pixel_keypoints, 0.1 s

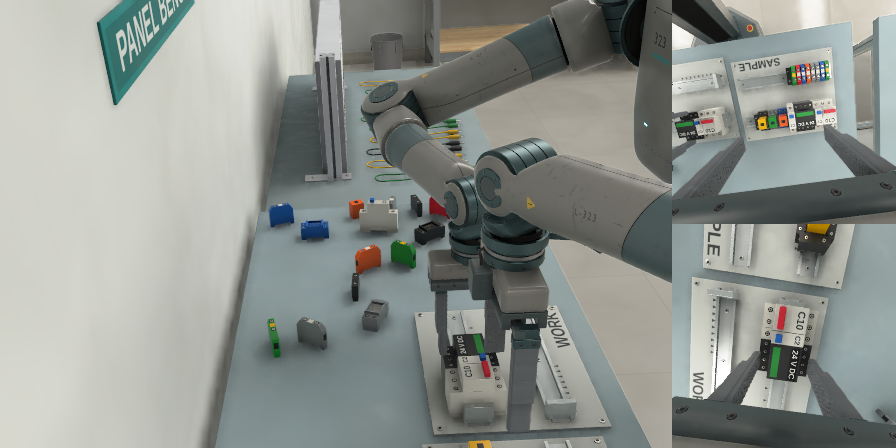R 215 192 1209, 6 88 47, -100 6 3, 76. L 198 181 882, 6 88 47, 0 47 -88, 128. Base. Camera 834, -6 -88 -47

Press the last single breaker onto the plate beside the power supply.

R634559490662652490601656491 L673601500 B500500500
